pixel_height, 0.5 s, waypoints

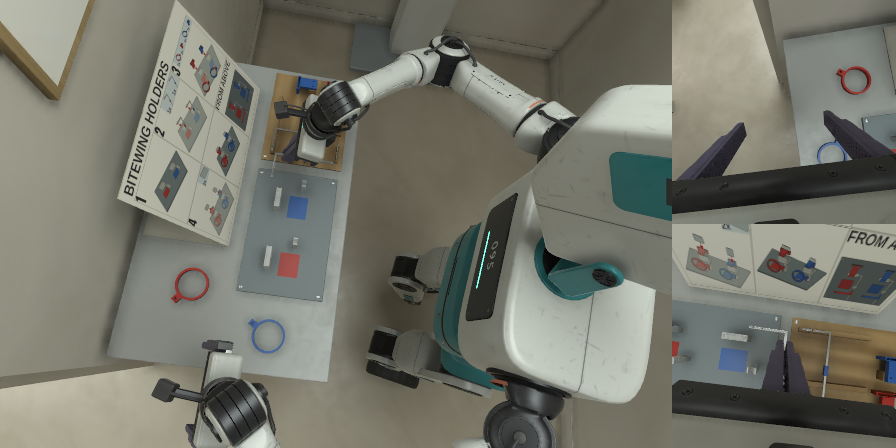R -8 882 417, -34 94 5, 12 -1 99, 3. L -148 826 -70, -34 94 4, 11 0 99, 128. Base. Camera 960, 11 95 28, 99 -11 0

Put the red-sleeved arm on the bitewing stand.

R284209078500500500497 L201385134 B500500500
